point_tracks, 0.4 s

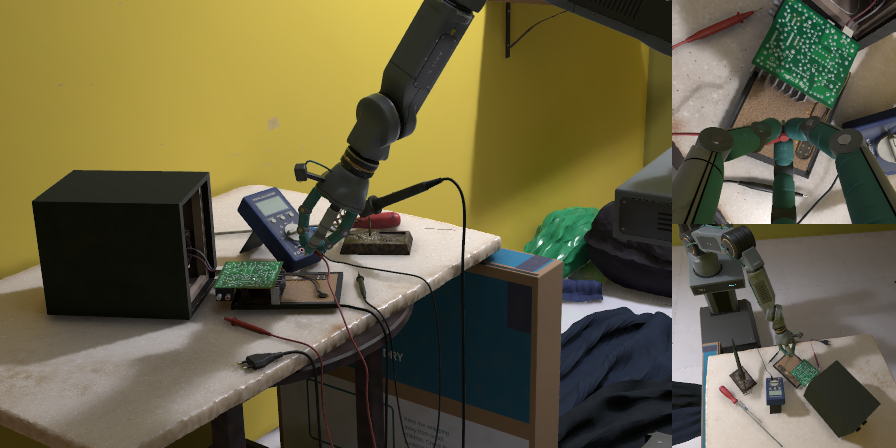R -41 33 1877, -48 81 33, 8 -33 94, 5, tips 0 -11 146, 9 4 146, -10 5 147. Camera 760, -4 -94 -33
0: (345.5, 183.4, 1.837)
1: (310.0, 245.1, 1.865)
2: (311.6, 239.8, 1.889)
3: (0.000, -0.011, 0.146)
4: (0.009, 0.004, 0.146)
5: (-0.010, 0.005, 0.147)

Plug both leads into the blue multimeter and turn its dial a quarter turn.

0: (347.3, 181.5, 1.850)
1: (311.4, 235.5, 1.903)
2: (315.1, 230.5, 1.920)
3: (0.000, -0.002, 0.142)
4: (-0.003, 0.001, 0.140)
5: (0.001, -0.002, 0.140)
